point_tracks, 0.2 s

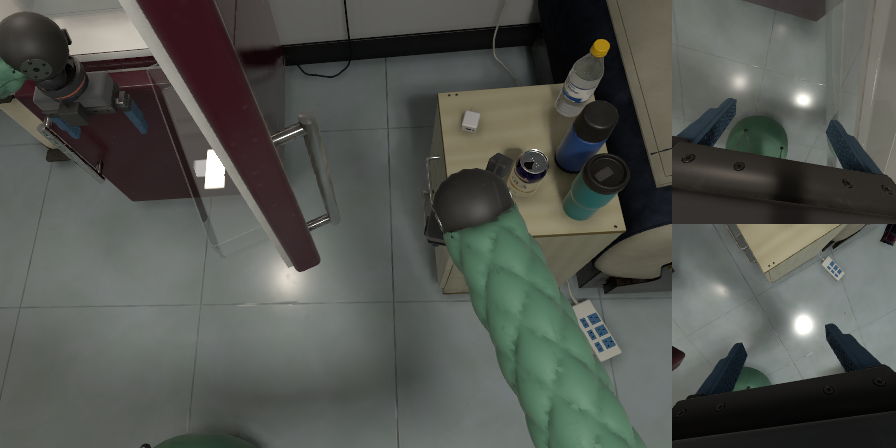R 202 32 797, 23 24 94, 94 18 -28, 96. L -391 -165 918, 9 36 93, 100 -6 -8, 110. Camera 1624, -10 -36 -93
0: (471.1, 225.1, 0.684)
1: (432.0, 237.1, 0.814)
2: (511.1, 251.8, 0.781)
10: (67.9, 84.7, 0.806)
11: (143.7, 124.0, 0.913)
12: (70.6, 129.5, 0.923)

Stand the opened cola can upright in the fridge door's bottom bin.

0: (465.0, 217.3, 0.708)
1: (434.8, 221.9, 0.840)
2: (509.1, 244.5, 0.799)
10: (67.8, 84.8, 0.806)
11: (143.6, 124.0, 0.913)
12: (70.6, 129.6, 0.923)
